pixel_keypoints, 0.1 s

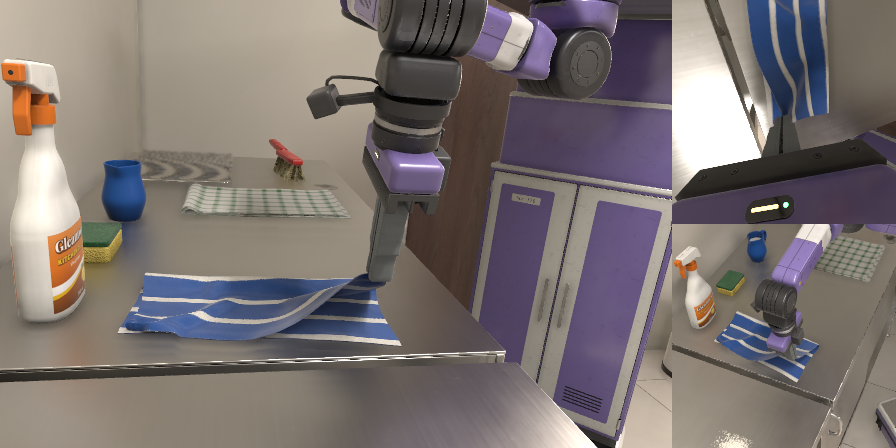R 48 46 555, -11 86 50, -15 -51 85, 2. Camera 1182, 8 -96 -28

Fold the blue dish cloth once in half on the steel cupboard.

R567441503550601499545578506
